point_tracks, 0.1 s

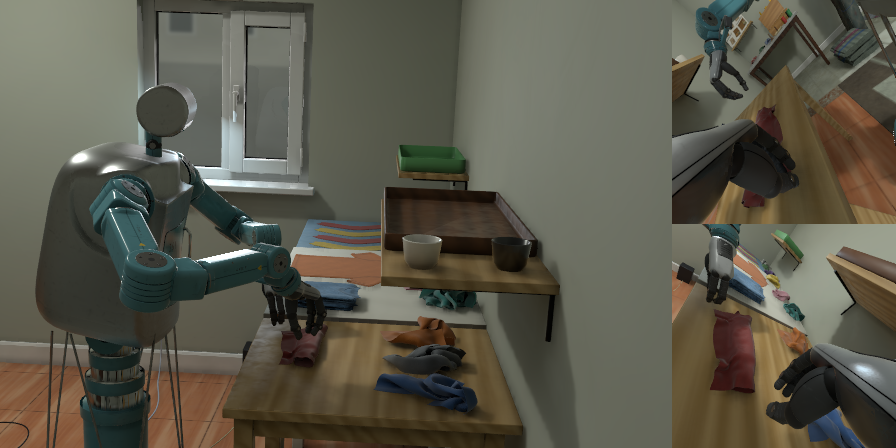R -69 236 1823, 4 96 28, 69 -23 69, 19, tips 15 30 125, 21 64 126, 4 64 125. L -156 244 2128, 9 98 20, -24 -17 96, 5, tips 15 -37 125, 21 -57 125, 4 -57 125. Base. Camera 710, 4 -98 -21
0: (301.2, 278.6, 1.790)
1: (297.4, 332.5, 1.810)
2: (310.0, 326.9, 1.837)
3: (0.015, 0.030, 0.125)
4: (0.021, 0.064, 0.126)
5: (0.004, 0.064, 0.125)
10: (269.6, 272.9, 2.104)
11: (273.7, 316.4, 2.140)
12: (275.4, 319.2, 2.115)
13: (0.015, -0.037, 0.125)
14: (0.021, -0.057, 0.125)
15: (0.004, -0.057, 0.125)
base: (0.000, 0.000, 0.000)

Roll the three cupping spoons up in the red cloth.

0: (301.2, 278.6, 1.790)
1: (297.4, 332.6, 1.810)
2: (310.1, 327.0, 1.837)
3: (0.016, 0.029, 0.125)
4: (0.021, 0.063, 0.125)
5: (0.003, 0.064, 0.125)
10: (271.5, 268.5, 2.108)
11: (273.6, 312.3, 2.143)
12: (276.2, 314.9, 2.119)
13: (0.015, -0.036, 0.125)
14: (0.021, -0.056, 0.125)
